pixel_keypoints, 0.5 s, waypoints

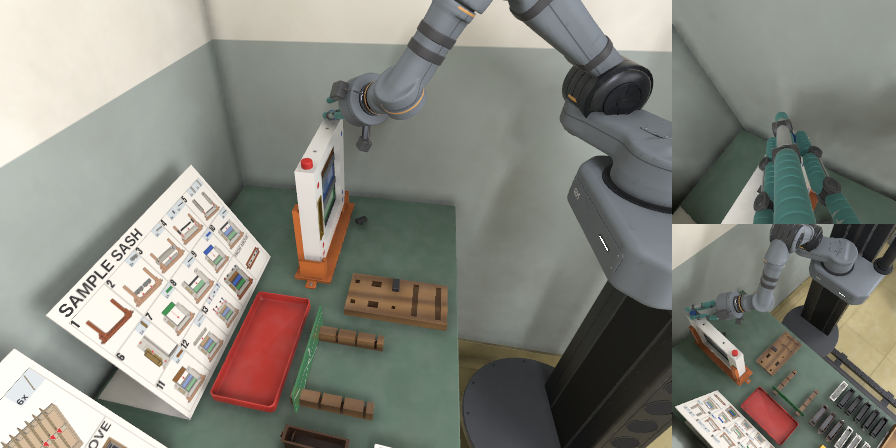R -7 -279 948, -41 -17 90, 66 -73 16, 27. Base. Camera 1468, -3 -77 -64

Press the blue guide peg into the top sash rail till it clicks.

R517318501493332504499324500 B500500500
